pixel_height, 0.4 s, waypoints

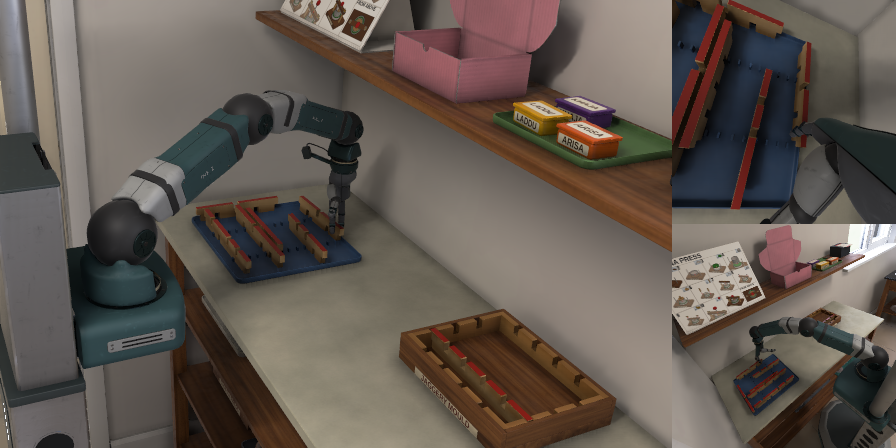R 35 839 1775, -6 80 -60, 9 60 80, 96, tips 15 -35 108, 22 123 115, 3 139 109. Base. Camera 908, 2 42 91, 100 -5 0

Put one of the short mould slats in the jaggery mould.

R341227069500464500500t500499498i498508490m502487497 B500500500
